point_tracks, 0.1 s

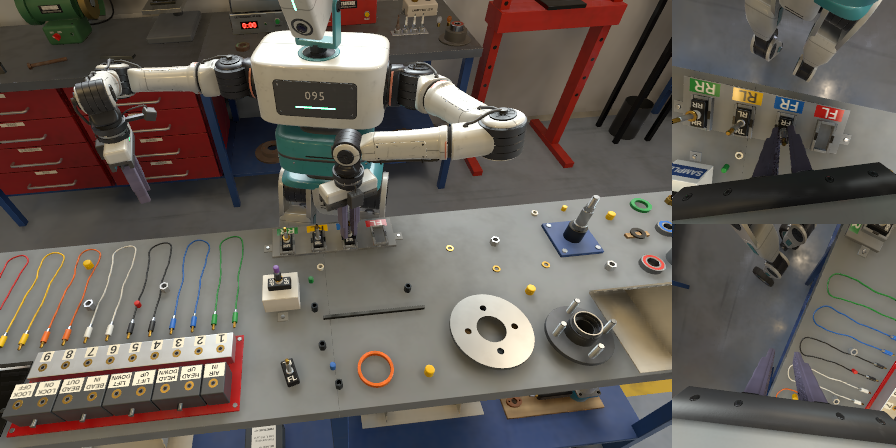R -478 -79 992, 3 69 73, 33 68 -65, 34. L 33 18 1021, 3 69 73, 90 -34 28, 15. Base. Camera 797, -3 -68 -73
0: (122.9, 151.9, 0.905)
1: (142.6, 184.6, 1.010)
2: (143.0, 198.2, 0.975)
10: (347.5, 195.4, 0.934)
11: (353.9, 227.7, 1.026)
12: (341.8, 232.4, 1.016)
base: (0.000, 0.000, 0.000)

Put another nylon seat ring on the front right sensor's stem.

0: (122.8, 151.9, 0.905)
1: (142.6, 184.6, 1.010)
2: (143.0, 198.2, 0.975)
10: (347.8, 196.0, 0.934)
11: (355.8, 227.3, 1.028)
12: (339.9, 233.4, 1.015)
